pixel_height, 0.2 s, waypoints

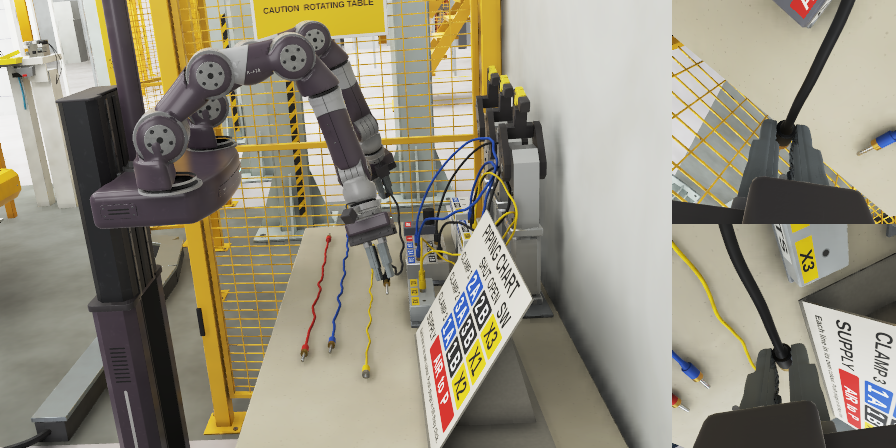R 53 577 1396, 21 91 -36, 95 -28 -16, 13. L 94 569 1983, 22 92 32, -89 33 -33, 13. Base. Camera 702, -3 31 95, 100 8 0

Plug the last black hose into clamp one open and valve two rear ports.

R381261145513510493487 L382185155488490491487 B500500500
